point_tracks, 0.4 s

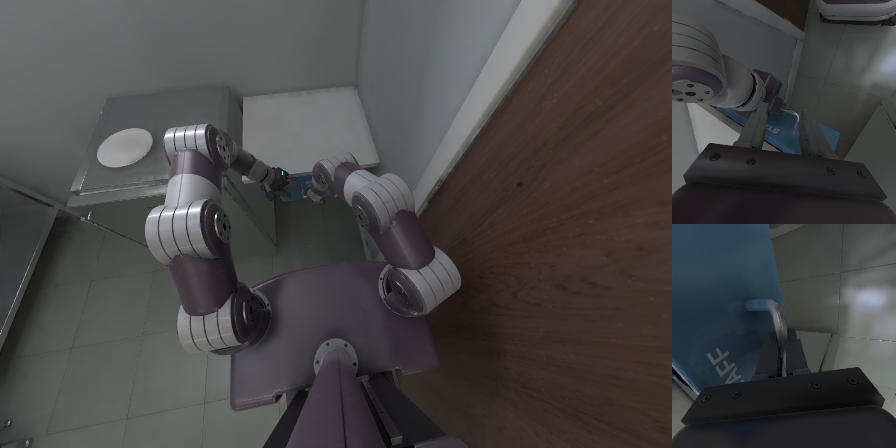R -84 -132 1021, -8 -6 99, 15 99 7, 12. L -164 -122 863, 54 29 79, -83 35 43, 44. Base. Camera 916, 0 -43 -90
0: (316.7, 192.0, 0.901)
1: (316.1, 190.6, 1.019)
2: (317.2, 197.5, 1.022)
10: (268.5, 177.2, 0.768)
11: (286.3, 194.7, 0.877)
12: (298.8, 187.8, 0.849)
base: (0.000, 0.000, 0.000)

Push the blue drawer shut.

0: (316.2, 188.7, 0.910)
1: (315.9, 188.6, 1.028)
2: (316.5, 193.1, 1.030)
